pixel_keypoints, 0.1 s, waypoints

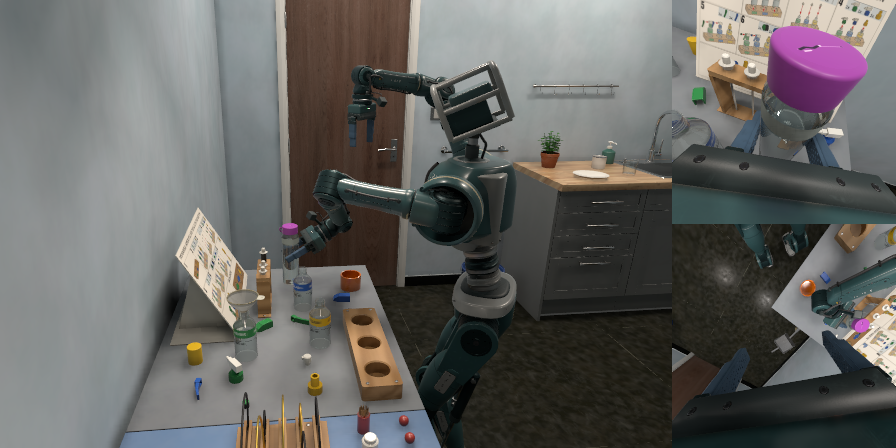R 85 -278 1618, 0 94 33, -54 27 -80, 102. L -158 101 1587, -85 53 -8, -28 -32 90, 54. Base. Camera 753, 1 -94 -33

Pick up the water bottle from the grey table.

R524320498533372489514378508 L485516489454536499453547503 B500500500
